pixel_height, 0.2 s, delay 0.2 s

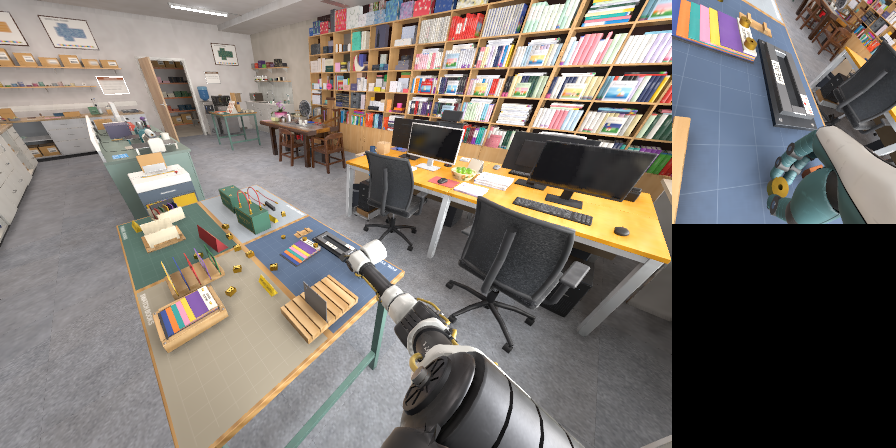R 96 686 691, 0 100 0, -15 0 99, 15, tips 15 29 125, 25 58 126, 6 61 125, -10 41 57, -22 41 52. Base. Head -46 32. Camera 712, 0 54 84, 100 0 0

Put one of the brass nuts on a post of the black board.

R354257101504488500486t502515496i498494498m500495498r499501499l500501499 B500500500 E501500
